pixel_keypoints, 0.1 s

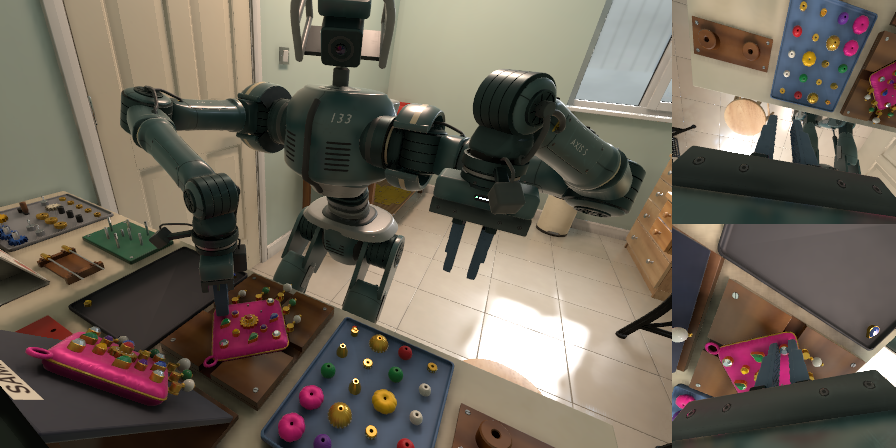R -202 143 577, -8 89 45, -28 -46 84, 13. L 170 55 440, -8 88 47, -89 -28 37, 20. Base. Camera 451, 7 -88 -46

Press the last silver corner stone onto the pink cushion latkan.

R382545513387635523387623504 L650437495609554497639569497 B500500500
